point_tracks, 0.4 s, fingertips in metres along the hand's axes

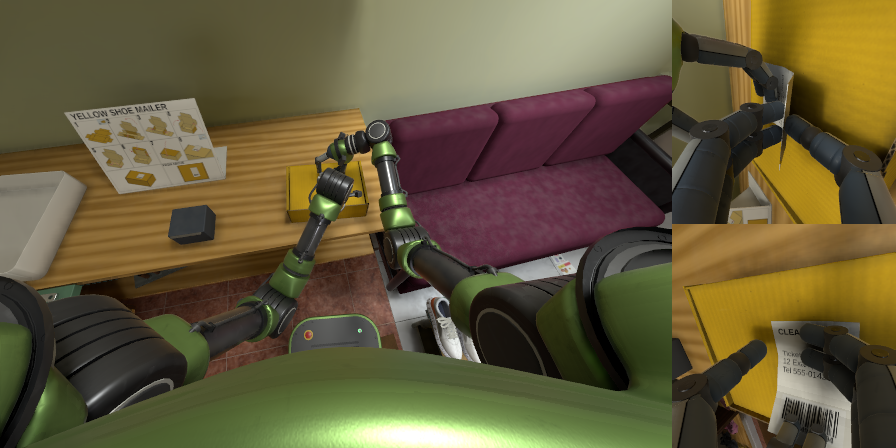R -37 -193 837, -47 37 80, 88 17 44, 27, tips 0 -23 145, 12 21 146, -12 21 146. L -14 -131 793, -7 -45 89, 6 89 46, 0, tips 0 8 144, 12 -7 146, -12 -7 146. Base. Camera 775, 0 -45 -89
0: (341.0, 150.0, 0.741)
1: (319.0, 168.8, 0.827)
2: (330.6, 172.3, 0.847)
3 thumb: (0.000, -0.023, 0.145)
4 index: (0.012, 0.021, 0.146)
5 middle: (-0.012, 0.021, 0.146)
10: (333.2, 197.6, 0.686)
11: (331.1, 188.2, 0.798)
12: (330.7, 182.6, 0.788)
13 thumb: (0.000, 0.008, 0.144)
14 index: (0.012, -0.007, 0.146)
15 middle: (-0.012, -0.007, 0.146)
base: (0.000, 0.000, 0.000)

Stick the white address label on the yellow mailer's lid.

0: (341.1, 150.9, 0.745)
1: (318.1, 169.2, 0.829)
2: (331.5, 173.3, 0.853)
3 thumb: (0.000, -0.024, 0.145)
4 index: (0.012, 0.028, 0.148)
5 middle: (-0.012, 0.029, 0.148)
10: (333.2, 197.5, 0.687)
11: (331.3, 191.0, 0.803)
12: (330.5, 179.5, 0.784)
13 thumb: (0.000, 0.022, 0.145)
14 index: (0.012, -0.017, 0.146)
15 middle: (-0.012, -0.017, 0.146)
